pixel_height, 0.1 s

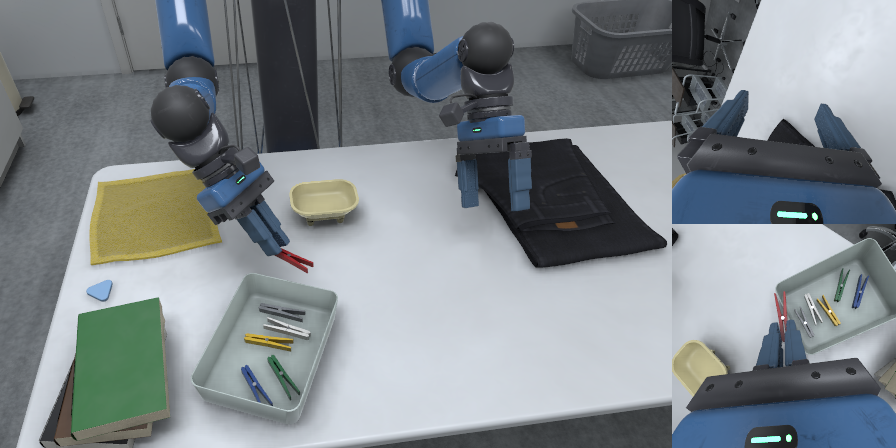R -88 582 560, 54 78 -33, -53 1 -85, 10. L 241 553 622, 9 80 -60, -47 56 68, 94. Camera 692, 0 70 72, 100 0 0

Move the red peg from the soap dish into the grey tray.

R264263110499517500490 L493200139
